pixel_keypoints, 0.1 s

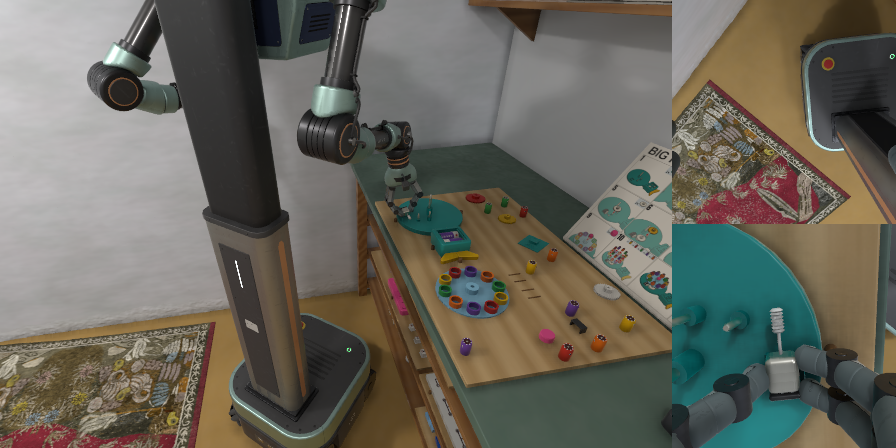R 207 -46 1086, 22 81 54, -97 24 3, 14, tips 0 -17 145, 12 14 146, -12 15 146. L -311 -181 1231, 5 84 54, 74 33 -58, 126, tips 0 75 145, 12 -74 147, -12 -74 147. Base. Camera 608, -4 -84 -54

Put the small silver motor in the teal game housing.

R563424501570476501564479501t500517492i500484493m500487495 L401368500421427500396411500 B500500500
